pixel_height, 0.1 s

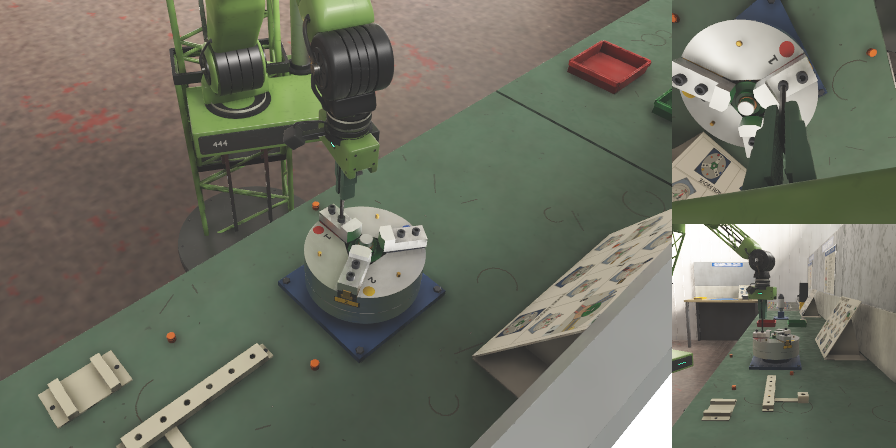R 30 652 694, 0 100 0, -42 0 91, 5. Base. Camera 838, 2 72 70, 100 -2 0

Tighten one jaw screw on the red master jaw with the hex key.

R344196185500530500495 B500500500
